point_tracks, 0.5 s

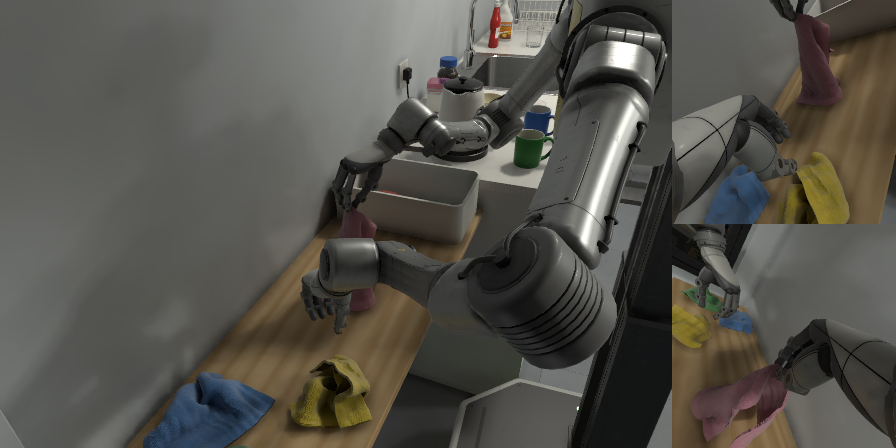R 38 -44 1159, -24 89 39, -85 0 -52, 0, tips 19 49 130, 26 65 135, 6 65 136, -11 59 132. L -6 178 977, 6 84 54, 47 45 -76, 35, tips 14 -25 134, 25 -76 135, 7 -76 135, -11 -76 132. Camera 818, -6 -84 -54
0: (366.2, 152.6, 1.112)
1: (355.7, 203.4, 1.164)
2: (348.2, 203.2, 1.153)
3: (0.019, 0.049, 0.130)
4: (0.026, 0.065, 0.135)
5: (0.006, 0.065, 0.136)
6: (-0.011, 0.059, 0.132)
10: (327.4, 266.6, 0.913)
11: (338.6, 326.1, 0.957)
12: (325.1, 308.9, 0.998)
13: (0.014, -0.025, 0.134)
14: (0.025, -0.076, 0.135)
15: (0.007, -0.076, 0.135)
16: (-0.011, -0.076, 0.132)

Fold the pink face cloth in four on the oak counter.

0: (357.6, 154.2, 1.128)
1: (347.2, 204.8, 1.176)
2: (340.0, 204.7, 1.165)
3: (0.021, 0.069, 0.120)
4: (0.022, 0.046, 0.128)
5: (0.006, 0.054, 0.131)
6: (-0.011, 0.059, 0.131)
10: (340.4, 259.3, 0.929)
11: (352.3, 317.5, 0.974)
12: (335.9, 302.0, 1.014)
